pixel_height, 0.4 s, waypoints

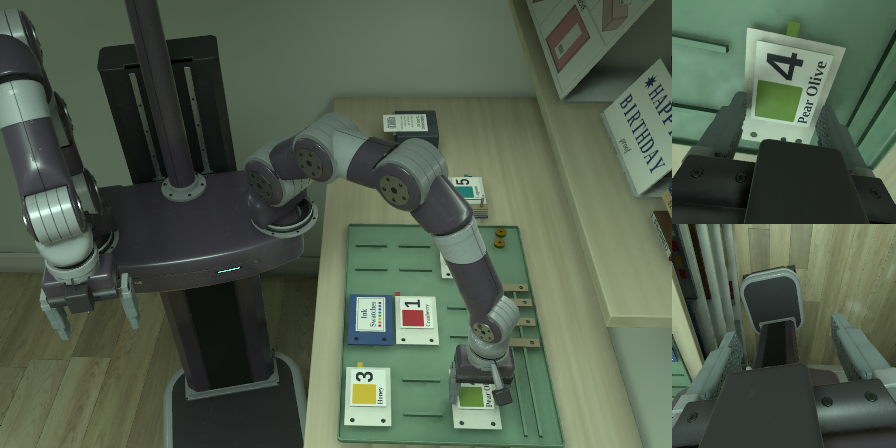R -382 814 653, 0 100 0, -98 0 -18, 94. L 227 1089 692, -1 100 1, 100 1 -5, 74. Base. Camera 1122, -2 69 73, 100 3 0

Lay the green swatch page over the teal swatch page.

R099322308 L475395028500500500500 B500500500
